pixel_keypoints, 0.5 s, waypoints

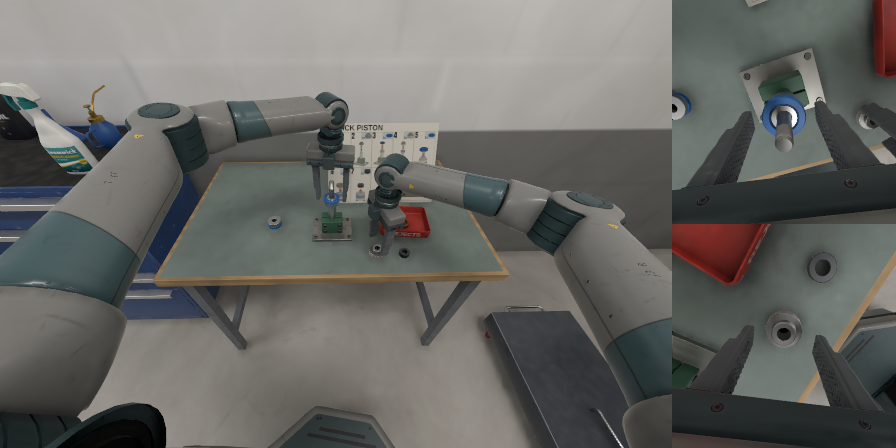R 135 58 755, 0 70 71, 33 67 -66, 70. L -14 -90 756, 0 70 71, 99 11 -10, 72. Base. Head 8 45. Camera 1417, 0 -70 -71

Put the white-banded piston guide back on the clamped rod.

R547484500535511500548542500 L483361406501423417471419418 B501500500 E500500
